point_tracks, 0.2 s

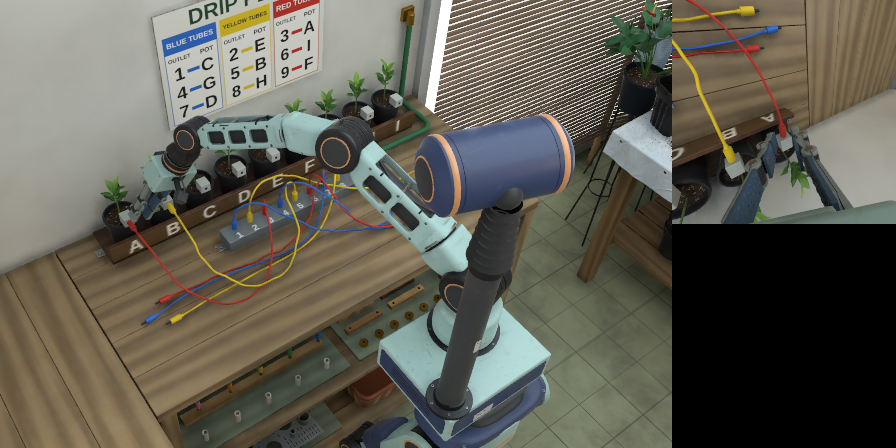R -451 -28 1787, -55 57 61, -65 17 -74, 26. Base. Camera 1486, 4 -68 -73
0: (162.4, 179.7, 1.714)
1: (149.4, 209.4, 1.804)
2: (132.9, 212.5, 1.771)
base: (0.000, 0.000, 0.000)

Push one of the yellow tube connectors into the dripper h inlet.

0: (166.5, 178.1, 1.702)
1: (152.9, 208.7, 1.791)
2: (138.0, 213.9, 1.756)
